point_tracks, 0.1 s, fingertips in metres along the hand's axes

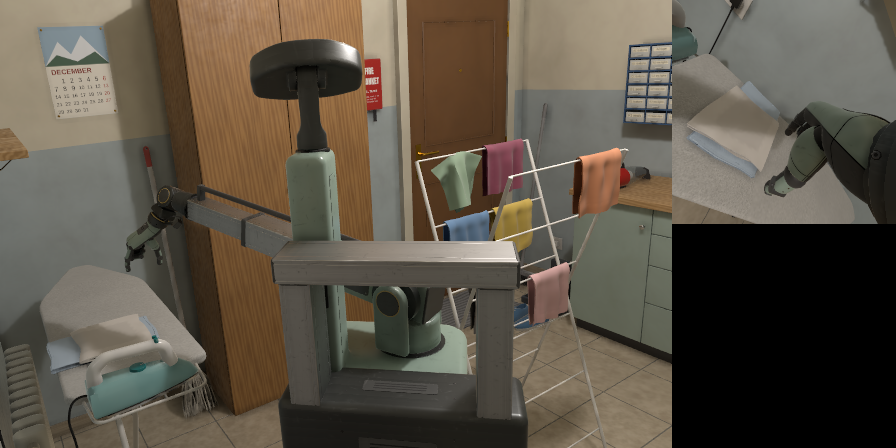R -598 126 1713, -5 87 49, -88 19 -43, 54, tips 14 0 124, 15 94 126, 6 44 75, -10 40 66. Camera 1656, -7 -96 -28
0: (138.1, 230.4, 1.654)
1: (154.9, 261.0, 1.729)
2: (130.5, 266.3, 1.697)
3 thumb: (0.014, 0.000, 0.124)
4 index: (0.015, 0.094, 0.126)
5 middle: (0.006, 0.044, 0.075)
6 ring: (-0.010, 0.040, 0.066)

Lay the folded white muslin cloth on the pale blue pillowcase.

done
